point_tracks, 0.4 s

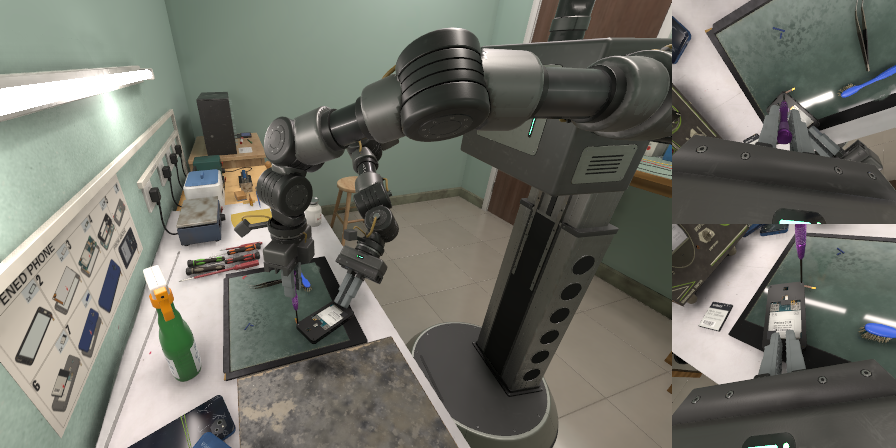R 16 178 705, -47 85 -25, -79 -29 54, 8. L -87 128 614, 0 88 47, 32 -45 83, 15. Camera 521, 0 -88 -48
0: (365.0, 254.6, 0.734)
1: (346.6, 302.3, 0.697)
2: (336.9, 297.2, 0.712)
10: (287.4, 235.1, 0.557)
11: (295.6, 281.1, 0.629)
12: (287.9, 291.9, 0.599)

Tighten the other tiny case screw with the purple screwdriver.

0: (364.6, 255.4, 0.735)
1: (346.5, 303.3, 0.699)
2: (336.5, 298.0, 0.714)
10: (288.7, 235.3, 0.561)
11: (298.2, 285.2, 0.620)
12: (288.2, 287.0, 0.616)
